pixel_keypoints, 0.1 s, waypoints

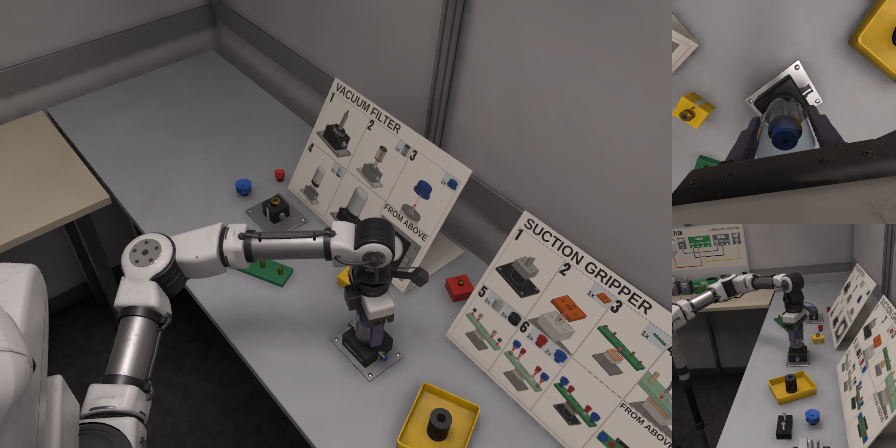R 61 188 1119, 0 70 71, 29 68 -67, 64. Camera 1010, 1 -70 -71

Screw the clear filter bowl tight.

R534587498513631489550664509
